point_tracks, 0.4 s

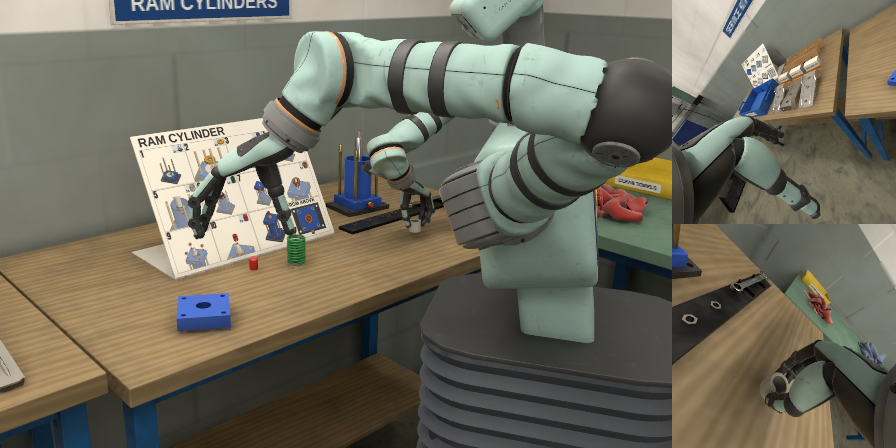R 184 -5 1652, -2 94 33, 86 -15 48, 21, tips 12 22 104, 18 56 105, 4 55 104. L -102 3 800, -1 94 33, 100 0 3, 81, tips 13 10 103, 18 -89 104, 3 -90 105. Base. Camera 576, 1 -94 -33
0: (416.8, 170.7, 1.613)
1: (406.8, 222.0, 1.642)
2: (421.2, 219.3, 1.662)
3: (0.012, 0.022, 0.104)
4: (0.018, 0.056, 0.105)
5: (0.004, 0.055, 0.104)
10: (241.0, 119.8, 0.760)
11: (288.9, 225.7, 0.801)
12: (199.3, 225.3, 0.798)
13: (0.013, 0.010, 0.103)
14: (0.018, -0.089, 0.104)
15: (0.003, -0.090, 0.105)
base: (0.000, 0.000, 0.000)

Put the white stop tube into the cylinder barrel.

0: (417.3, 157.6, 1.603)
1: (409.9, 209.0, 1.636)
2: (419.2, 207.3, 1.649)
3: (0.015, 0.041, 0.098)
4: (0.017, 0.044, 0.101)
5: (0.004, 0.050, 0.103)
10: (240.9, 120.1, 0.760)
11: (288.7, 226.0, 0.801)
12: (199.2, 225.5, 0.798)
